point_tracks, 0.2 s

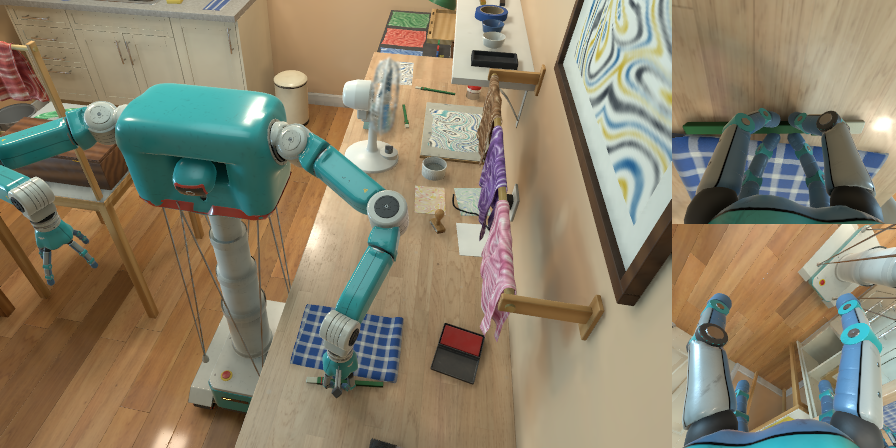R -689 93 1234, 1 73 68, 98 14 -16, 126, tips 0 -73 123, 72 0 123, 0 72 123, -72 0 123. L 11 385 1178, 1 73 68, -77 44 -47, 18, tips 0 16 122, 15 0 123, 0 -15 123, -15 0 123. Base. Camera 2011, -1 -73 -69
0: (48.3, 225.2, 1.152)
1: (42.9, 254.7, 1.245)
2: (93.1, 263.4, 1.222)
3: (0.000, -0.073, 0.123)
4: (0.072, 0.000, 0.123)
5: (0.000, 0.072, 0.123)
6: (-0.072, 0.000, 0.123)
10: (339.1, 352.8, 1.096)
11: (333.4, 384.2, 1.169)
12: (345.0, 375.1, 1.187)
13: (0.000, 0.016, 0.122)
14: (0.015, 0.000, 0.123)
15: (0.000, -0.015, 0.123)
16: (-0.015, 0.000, 0.123)
base: (0.000, 0.000, 0.000)

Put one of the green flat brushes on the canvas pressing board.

0: (48.2, 225.2, 1.151)
1: (42.8, 254.7, 1.245)
2: (93.0, 263.4, 1.222)
10: (339.1, 352.9, 1.097)
11: (335.8, 382.3, 1.174)
12: (342.4, 377.1, 1.184)
13: (0.000, 0.008, 0.119)
14: (0.002, 0.000, 0.117)
15: (0.000, -0.002, 0.116)
16: (-0.003, 0.000, 0.116)
